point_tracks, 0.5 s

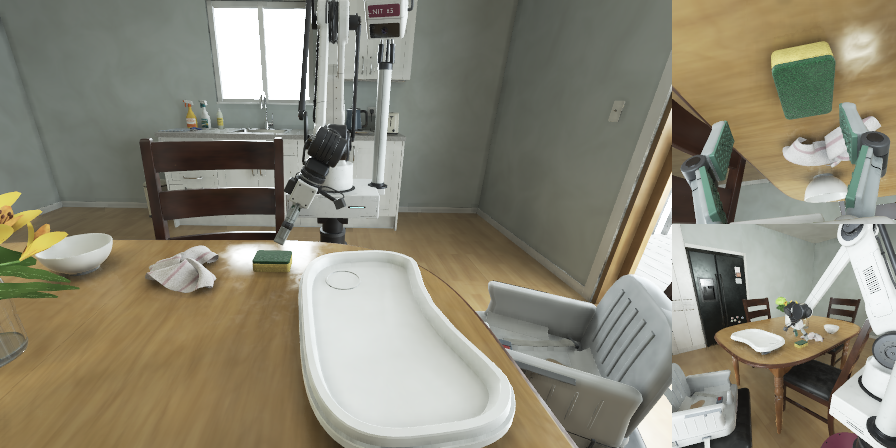R -138 22 803, -47 82 33, -3 36 -93, 96. Camera 1163, 2 -93 -37
0: (302.6, 192.8, 0.763)
1: (286.6, 223.5, 0.857)
2: (278.2, 240.7, 0.748)

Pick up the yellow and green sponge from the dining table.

0: (297.0, 210.8, 0.753)
1: (280.6, 239.8, 0.846)
2: (272.5, 259.9, 0.738)
